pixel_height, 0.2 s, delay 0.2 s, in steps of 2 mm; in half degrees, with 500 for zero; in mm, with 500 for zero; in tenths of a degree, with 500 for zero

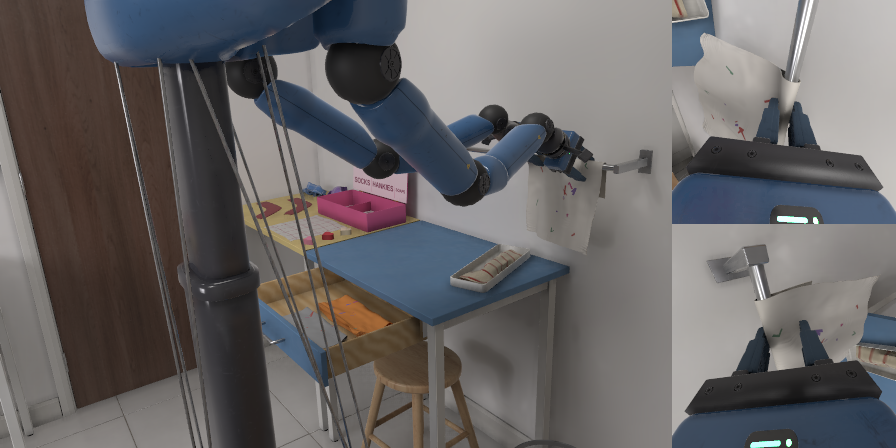R 611 309 1378, 71 55 44, -47 84 -29, 43. L 545 299 1501, 71 57 42, 48 -83 30, 18. Base. Camera 1431, -2 29 96, 100 7 0

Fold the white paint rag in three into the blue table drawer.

R580171557498500503494 L539158564500500501496 B500500500
